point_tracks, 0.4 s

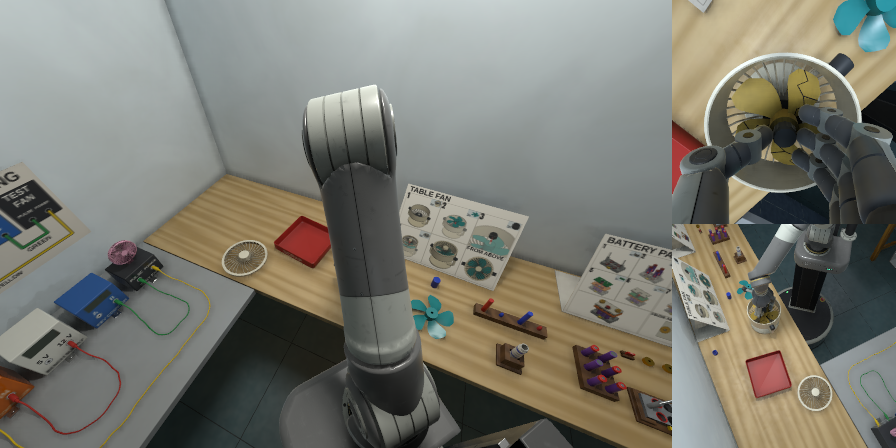R 103 141 888, 1 73 68, 27 65 -71, 27, tips 0 -25 176, 30 25 178, 0 25 179, -30 22 178. Base. Head -27 46. Camera 891, 0 -70 -72
0: (368.1, 240.4, 0.806)
1: (363.1, 259.5, 0.904)
2: (367.9, 270.1, 0.871)
3: (0.000, -0.025, 0.176)
4: (0.030, 0.025, 0.178)
5: (0.000, 0.025, 0.179)
6: (-0.030, 0.022, 0.178)
base: (0.000, 0.000, 0.000)
head: (-0.468, 0.801)

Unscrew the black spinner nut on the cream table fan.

0: (367.6, 240.3, 0.806)
1: (363.6, 261.0, 0.899)
2: (366.5, 268.5, 0.876)
3: (0.000, -0.023, 0.175)
4: (0.030, 0.023, 0.178)
5: (0.000, 0.022, 0.177)
6: (-0.030, 0.019, 0.178)
